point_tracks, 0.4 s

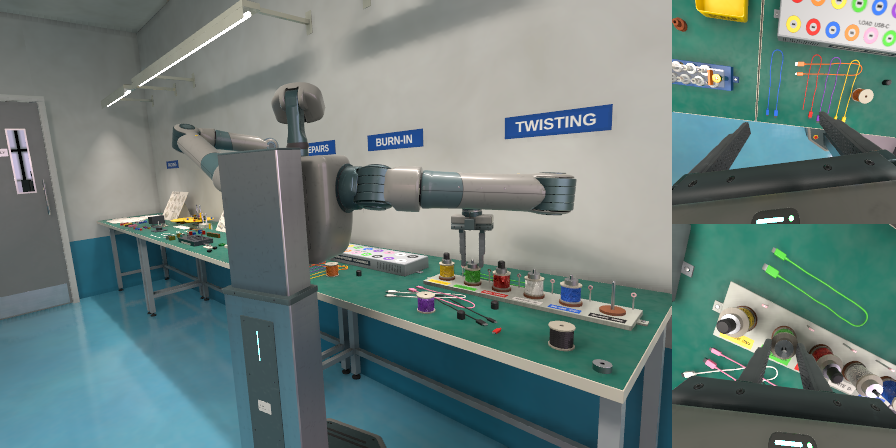R 465 133 1315, 7 98 16, 87 2 -50, 46. L -275 -83 1719, 6 99 16, 84 3 -53, 128. Base. Camera 456, -6 -99 -16
0: (471.1, 227.3, 1.296)
1: (461.5, 261.2, 1.331)
2: (481.6, 262.7, 1.299)
10: (270.9, 177.4, 1.701)
11: (286.2, 204.6, 1.680)
12: (261.0, 204.4, 1.759)
base: (0.000, 0.000, 0.000)

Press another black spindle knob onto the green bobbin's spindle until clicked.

0: (470.7, 221.1, 1.293)
1: (461.0, 255.3, 1.329)
2: (481.1, 256.6, 1.296)
10: (270.9, 177.4, 1.701)
11: (286.3, 204.6, 1.680)
12: (261.0, 204.4, 1.759)
